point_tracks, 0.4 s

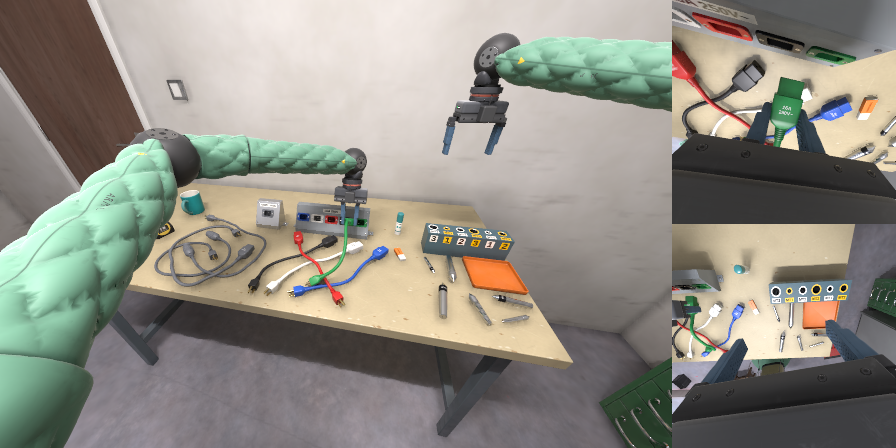R 370 -209 631, 0 84 54, 100 0 -1, 110. L 48 -10 811, -5 95 32, 98 11 -16, 34. Camera 543, 0 -84 -55
0: (481.6, 100.4, 0.565)
1: (443.3, 148.8, 0.631)
2: (489.8, 148.8, 0.630)
10: (350.7, 187.1, 0.773)
11: (355.7, 221.0, 0.806)
12: (340.9, 219.4, 0.815)

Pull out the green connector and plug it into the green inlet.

0: (482.0, 100.0, 0.564)
1: (443.5, 148.6, 0.630)
2: (490.1, 148.6, 0.629)
10: (361.2, 188.6, 0.779)
11: (364.4, 221.9, 0.814)
12: (352.4, 220.7, 0.821)
